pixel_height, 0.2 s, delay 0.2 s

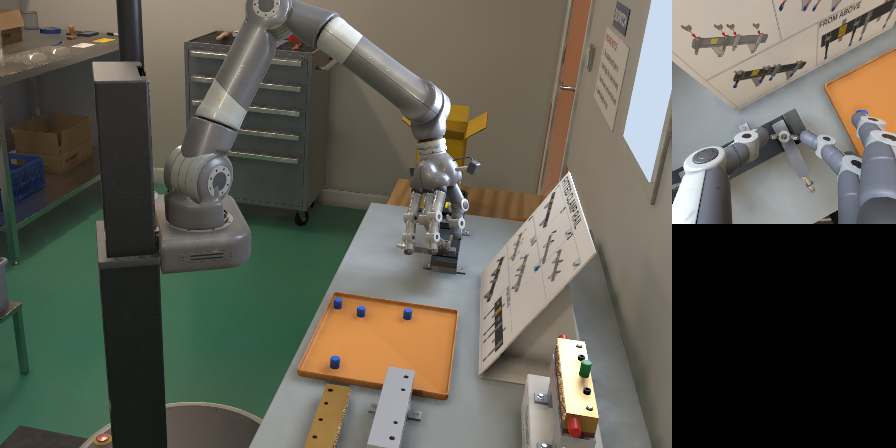R 269 610 1442, 24 94 -23, -67 -2 -74, 42, tips 0 -33 175, 30 96 176, 0 32 178, -30 97 176. Base. Camera 730, 2 38 92, 100 -5 0

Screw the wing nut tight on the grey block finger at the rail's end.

R444233121503500506508t500496500i500527482m500504500r500524485
